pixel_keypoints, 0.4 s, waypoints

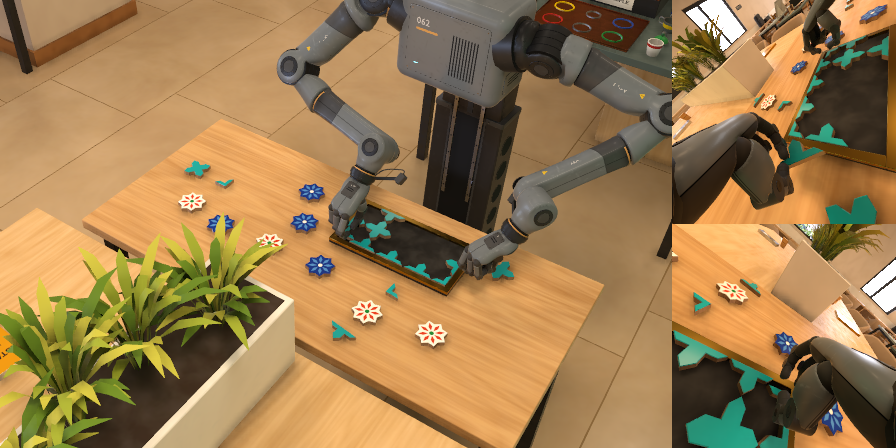R 32 19 1951, -2 74 67, -69 48 -55, 6, tips 17 30 108, 25 63 109, 6 44 75, -13 40 67. L 330 117 1827, -3 74 67, 96 -17 24, 0, tips 17 -35 108, 25 -55 109, 6 -45 64, -13 -42 57. Base. Camera 1364, 3 -74 -67

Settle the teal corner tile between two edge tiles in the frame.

R513456502513508502508512504t500500500i499500500m500500500r500500500 L632482535629534536622541530t501491496i499508495m500500499r500500500 B500500500
